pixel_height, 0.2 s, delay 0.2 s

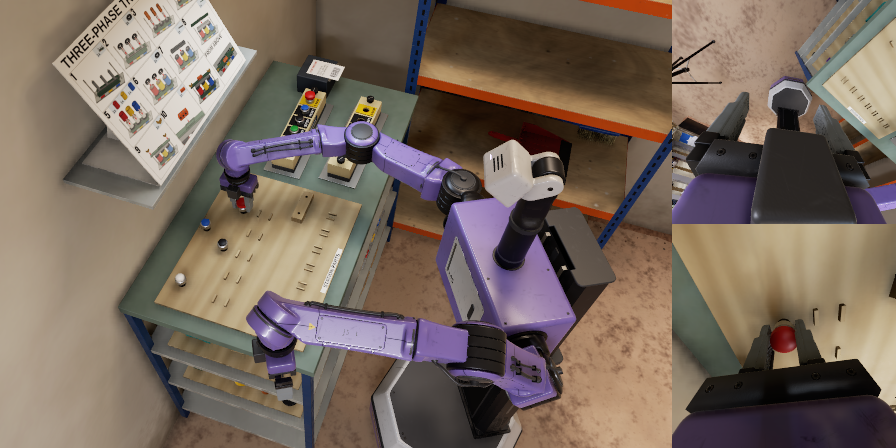R -236 1355 1056, 0 100 0, 95 0 -32, 32. L -77 1077 443, 0 100 0, -18 0 98, 94. Base. Camera 1397, 2 81 59, 100 -3 0

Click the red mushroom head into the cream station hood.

R249179117500500500490 L281368320 B500500500
